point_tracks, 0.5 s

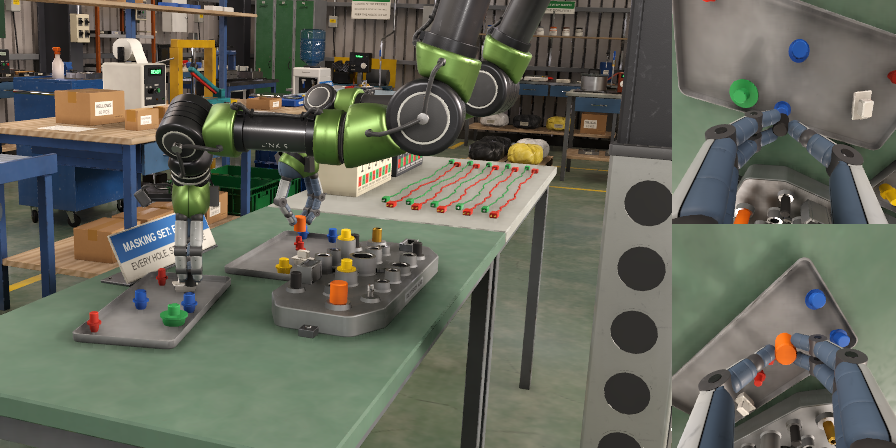R -76 -14 1731, 0 97 25, 78 -16 61, 15, tips 0 -16 144, 12 16 146, -12 16 146. L -226 72 1300, -3 99 15, -7 -15 99, 7, tips 0 12 145, 12 -12 146, -12 -13 146. Base. Camera 430, 3 -98 -22
0: (297.5, 159.2, 1.701)
1: (291.4, 217.6, 1.720)
2: (305.0, 215.0, 1.741)
3: (0.000, -0.016, 0.144)
4: (0.012, 0.016, 0.146)
5: (-0.012, 0.016, 0.146)
10: (190.5, 192.5, 1.282)
11: (191.0, 267.2, 1.314)
12: (189.2, 270.8, 1.286)
13: (0.000, 0.012, 0.145)
14: (0.012, -0.012, 0.146)
15: (-0.012, -0.013, 0.146)
base: (0.000, 0.000, 0.000)

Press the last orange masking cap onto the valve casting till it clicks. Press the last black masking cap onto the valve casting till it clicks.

0: (336.2, 147.9, 1.649)
1: (332.5, 207.6, 1.673)
2: (340.3, 206.1, 1.685)
3: (0.000, -0.011, 0.143)
4: (0.012, 0.011, 0.145)
5: (-0.012, 0.011, 0.145)
10: (282.4, 179.8, 1.274)
11: (280.7, 255.7, 1.302)
12: (280.8, 258.2, 1.282)
13: (0.000, 0.004, 0.142)
14: (0.012, -0.007, 0.144)
15: (-0.012, -0.007, 0.144)
